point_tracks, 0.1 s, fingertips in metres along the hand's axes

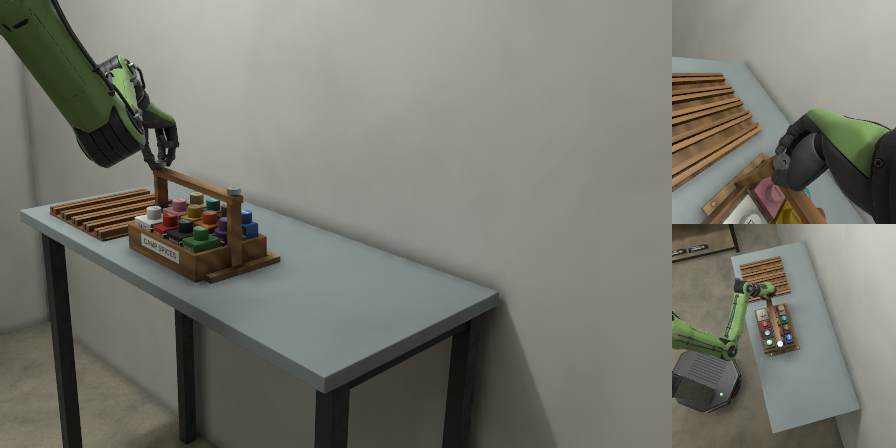R -385 -136 1562, 11 95 28, 43 -30 85, 22, tips 15 26 124, 24 62 125, 6 64 126, -10 40 66. Base. Camera 557, 4 -95 -32
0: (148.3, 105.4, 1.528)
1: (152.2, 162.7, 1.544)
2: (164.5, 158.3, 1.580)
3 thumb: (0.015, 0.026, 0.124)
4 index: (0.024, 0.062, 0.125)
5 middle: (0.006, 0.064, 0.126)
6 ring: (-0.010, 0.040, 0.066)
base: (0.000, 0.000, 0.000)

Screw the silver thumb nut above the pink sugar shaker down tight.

0: (158.9, 105.9, 1.522)
1: (154.5, 161.5, 1.553)
2: (164.7, 160.0, 1.570)
3 thumb: (0.016, 0.038, 0.121)
4 index: (0.023, 0.055, 0.123)
5 middle: (0.005, 0.056, 0.123)
6 ring: (-0.010, 0.040, 0.063)
